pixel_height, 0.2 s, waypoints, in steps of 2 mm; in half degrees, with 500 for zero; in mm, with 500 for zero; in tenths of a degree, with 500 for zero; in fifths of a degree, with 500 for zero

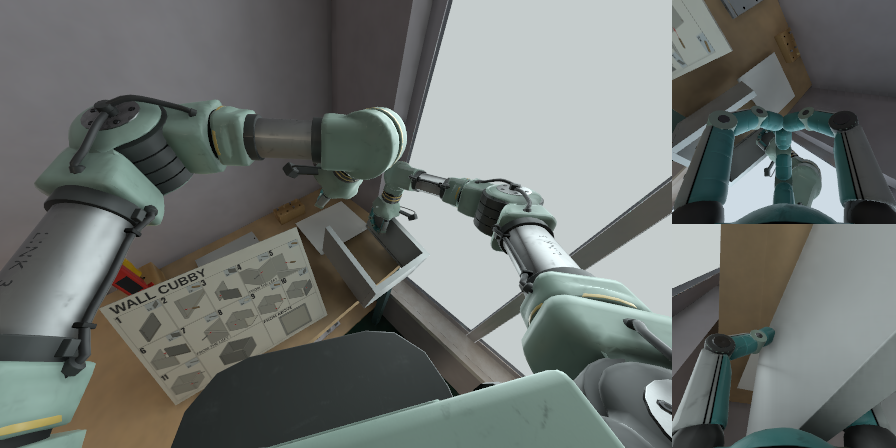R 155 610 552, -11 99 5, -86 -7 -51, 7, tips 0 -19 145, 8 6 142, -1 6 145. L -23 319 411, -28 76 59, -52 -63 57, 0, tips 0 6 133, 7 -5 133, -7 -5 132. Base. Head -12 47. Camera 1498, 0 73 68, 100 0 0

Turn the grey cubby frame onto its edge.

R378228443497500498542t500540470i463477455m538473443 L325187589500500500500t500498498i496503498m502502498 B500500500
